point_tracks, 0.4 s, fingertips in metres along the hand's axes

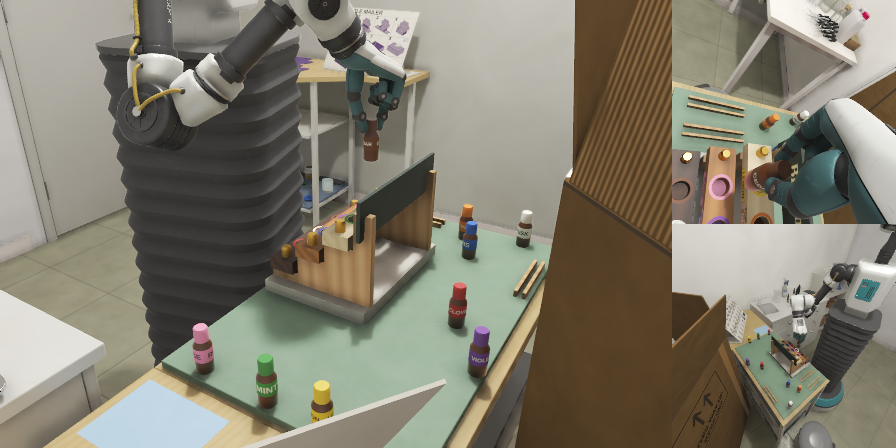R 58 -163 921, 1 90 43, 85 -23 47, 6, tips 15 31 124, 16 60 126, 7 45 63, -10 43 56, -22 41 51. Base. Camera 513, 0 -90 -43
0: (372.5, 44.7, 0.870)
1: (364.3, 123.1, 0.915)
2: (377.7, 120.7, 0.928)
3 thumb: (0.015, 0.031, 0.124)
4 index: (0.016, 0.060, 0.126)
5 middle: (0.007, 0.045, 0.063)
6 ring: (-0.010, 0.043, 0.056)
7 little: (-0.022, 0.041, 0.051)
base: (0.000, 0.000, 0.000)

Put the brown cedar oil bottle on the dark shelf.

0: (341.3, 95.0, 0.937)
1: (337.2, 165.5, 0.983)
2: (345.9, 162.9, 0.995)
3 thumb: (0.016, 0.043, 0.121)
4 index: (0.018, 0.049, 0.122)
7 little: (-0.021, 0.041, 0.051)
